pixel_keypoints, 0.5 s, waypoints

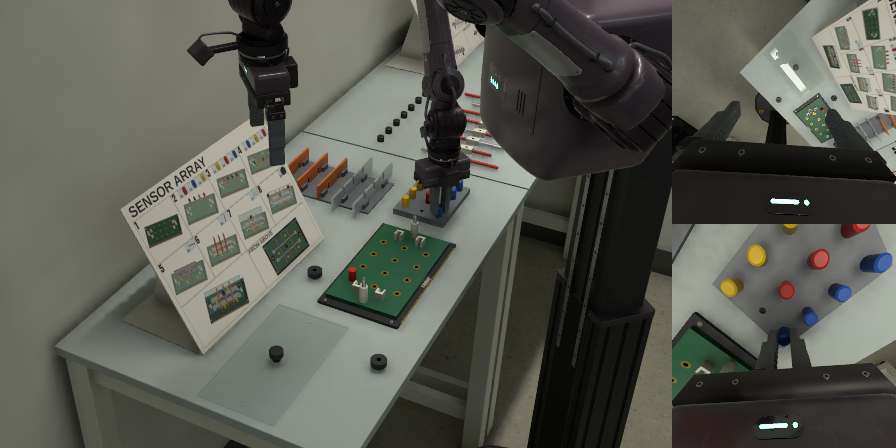R 224 -36 1972, 0 83 56, 91 -23 35, 14. L -99 -125 1303, 0 83 56, -30 -54 79, 110. Base. Camera 1967, 0 -83 -56

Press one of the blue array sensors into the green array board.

R604372482596448484604445481 L427252500
